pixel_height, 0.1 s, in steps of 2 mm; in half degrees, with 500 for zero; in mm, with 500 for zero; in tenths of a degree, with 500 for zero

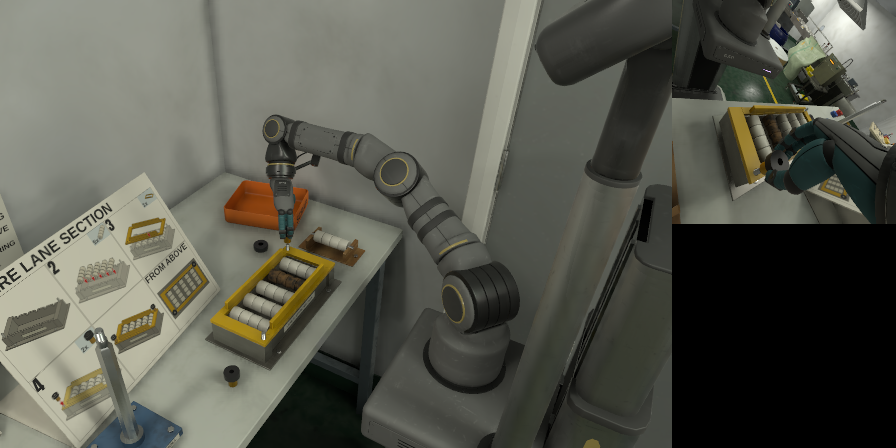R -89 709 972, 0 100 0, 3 0 -100, 21, tips 13 22 104, 20 57 105, 5 56 105. Base. Camera 1582, 2 58 82, 100 -3 0

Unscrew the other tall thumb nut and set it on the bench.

R284228437500504500485t502518494i499490497m500492497
